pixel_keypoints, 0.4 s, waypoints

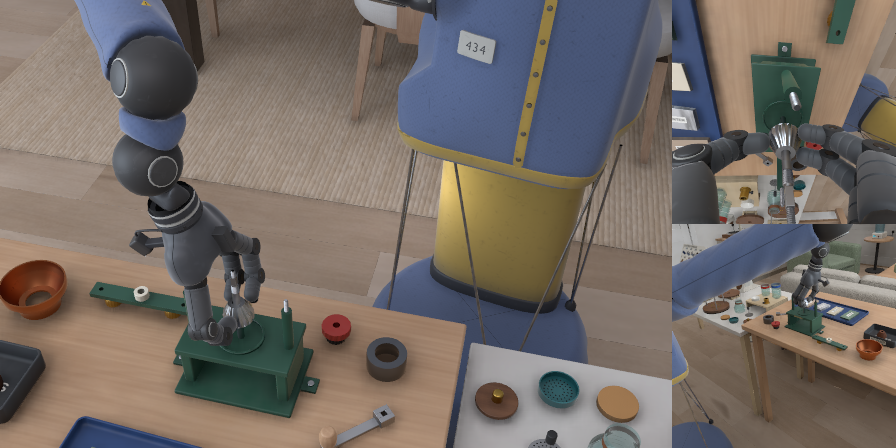R -130 118 1061, 30 71 64, 24 -70 67, 31, tips 0 -28 159, 15 25 160, -15 26 161. Camera 925, 0 -74 -67

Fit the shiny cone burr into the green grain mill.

R368567523399671527407640517t500507497i500494497m500491496
